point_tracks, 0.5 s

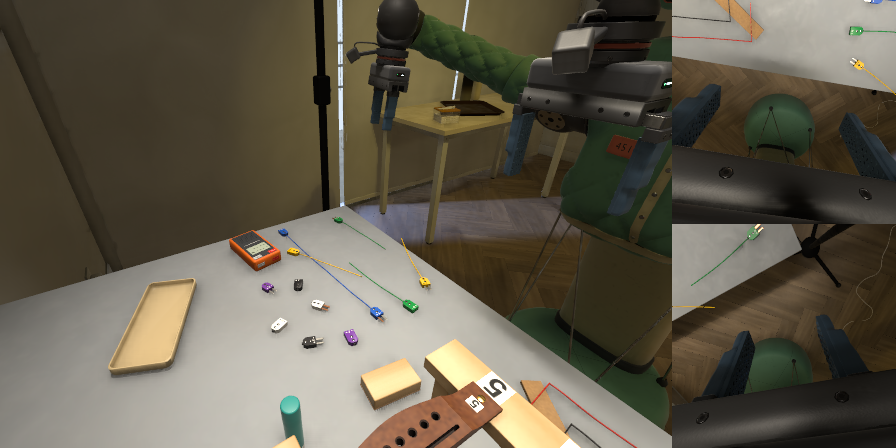R 106 -241 790, -10 88 47, -30 -48 83, 58. L 249 -48 373, 2 87 50, -46 -43 77, 110. Camera 417, -2 -87 -50
0: (389.1, 64.4, 0.734)
1: (387.1, 124.4, 0.758)
2: (373.6, 117.0, 0.822)
10: (600.1, 60.2, 0.313)
11: (509.4, 162.9, 0.423)
12: (626.4, 202.8, 0.323)

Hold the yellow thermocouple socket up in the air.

0: (380.9, 102.8, 0.666)
1: (362.2, 164.6, 0.692)
2: (360.9, 153.1, 0.756)
10: (599.1, 60.9, 0.314)
11: (508.6, 163.2, 0.424)
12: (625.1, 203.3, 0.323)
